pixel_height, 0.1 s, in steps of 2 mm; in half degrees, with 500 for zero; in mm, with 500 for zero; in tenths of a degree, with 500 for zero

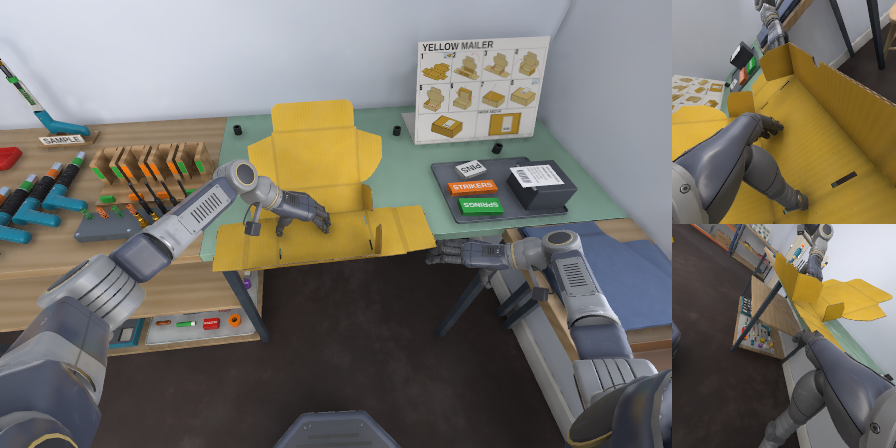R 309 697 390, -27 96 9, -91 -28 29, 96, tips 15 -37 106, 21 130 107, 4 130 108, -13 131 105, -30 124 85. L -85 625 478, 1 99 12, -99 3 -11, 96, tips 15 13 122, 21 -106 124, 4 -106 125, -13 -107 122, -28 -103 103. Base. Camera 1400, 0 78 62, 100 0 0

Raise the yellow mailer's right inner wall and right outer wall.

R455269360500500500500t500500500i500500500m500500500r500500500l500501499 L303235379498502504494t497494501i500499500m503507503r500501500l500499499 B500500500
